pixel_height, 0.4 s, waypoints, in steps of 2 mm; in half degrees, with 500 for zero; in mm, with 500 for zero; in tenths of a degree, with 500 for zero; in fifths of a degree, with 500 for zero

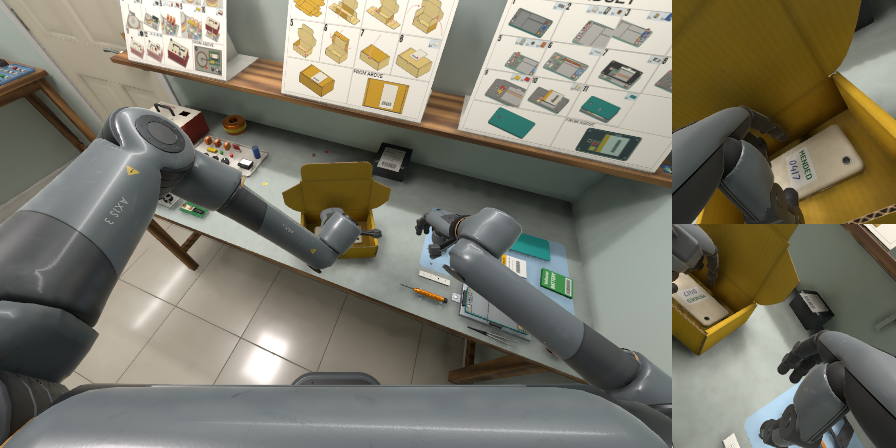R 240 557 341, 2 100 0, -16 1 99, 57, tips 17 10 123, 27 84 125, 6 84 125, -16 83 121. L 2 632 419, -3 100 7, 18 8 -98, 40, tips 17 -16 110, 28 -100 125, 6 -44 75, -13 -40 67. Base. Head 0 54. Camera 1468, 0 81 58, 100 0 0

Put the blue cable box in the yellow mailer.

R427241456500500500499t500500500i500500500m500500500r500500500 L335222444500500500501t500500500i500501500m500500500r500500500 B500500500
